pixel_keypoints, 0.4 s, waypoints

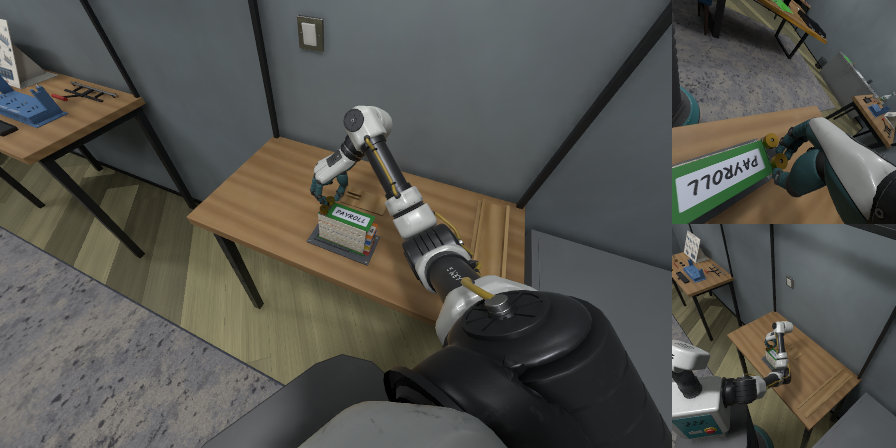R -15 -70 735, -1 63 77, -97 18 -16, 18, tips 14 30 124, 24 64 125, 6 63 125, -10 40 62, -21 40 56. Base. Head -34 49. Camera 660, 1 -63 -77

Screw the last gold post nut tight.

R493407500497463492490459507t502509498i499496499m500497499r500501496l500500497 B500500500 E500500
